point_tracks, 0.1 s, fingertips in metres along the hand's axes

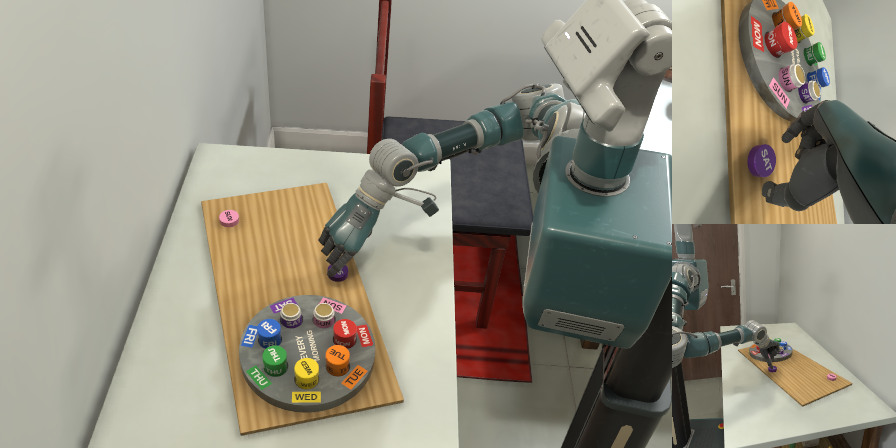R 7 70 1458, -34 57 75, -43 61 -66, 34, tips 15 13 124, 15 80 125, 7 43 74, -10 40 66, -21 39 60. Base. Camera 1110, 1 -72 -69
0: (361.1, 224.2, 1.368)
1: (344.4, 250.6, 1.475)
2: (332.4, 268.7, 1.440)
3 thumb: (0.015, 0.013, 0.124)
4 index: (0.015, 0.080, 0.125)
5 middle: (0.007, 0.043, 0.074)
6 ring: (-0.010, 0.040, 0.066)
7 little: (-0.021, 0.039, 0.060)
base: (0.000, 0.000, 0.000)

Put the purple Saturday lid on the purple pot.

0: (361.4, 230.5, 1.377)
1: (344.8, 256.2, 1.485)
2: (332.8, 274.4, 1.449)
5 middle: (0.007, 0.044, 0.073)
6 ring: (-0.010, 0.040, 0.065)
7 little: (-0.021, 0.039, 0.059)
